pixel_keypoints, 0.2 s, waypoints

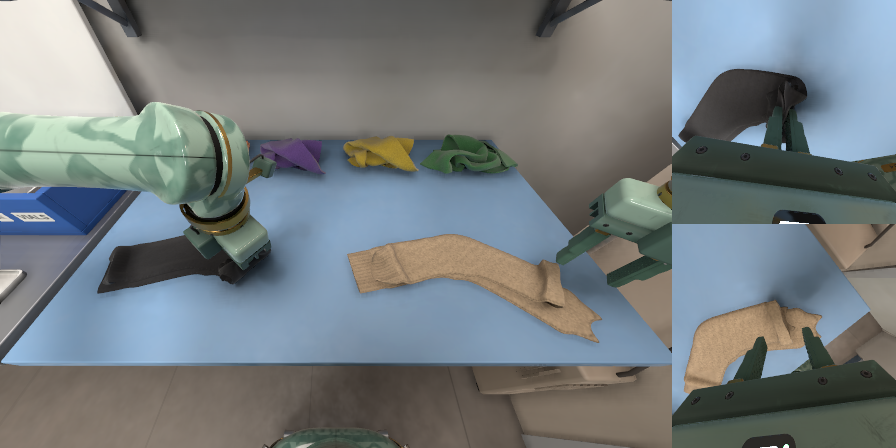R 363 60 318, 0 63 77, 82 45 -36, 50. L -156 51 372, -15 53 84, 75 61 -25, 7. Base. Head 0 50. Camera 1167, 0 -64 -77

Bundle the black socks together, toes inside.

R854474501723543501784581500 L374464512406543495398531498 B500500500
